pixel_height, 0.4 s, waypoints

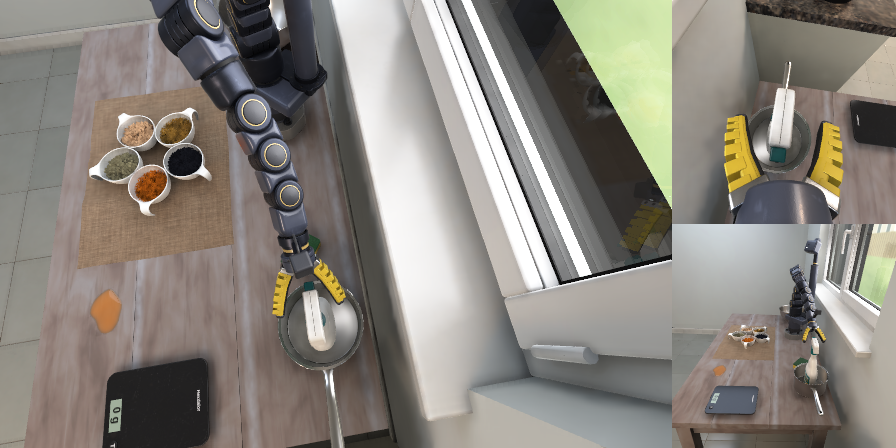R -50 505 50, 18 58 -80, -98 0 -22, 67. Camera 775, -1 94 34, 100 2 0

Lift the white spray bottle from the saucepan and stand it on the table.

R311313258499501500499
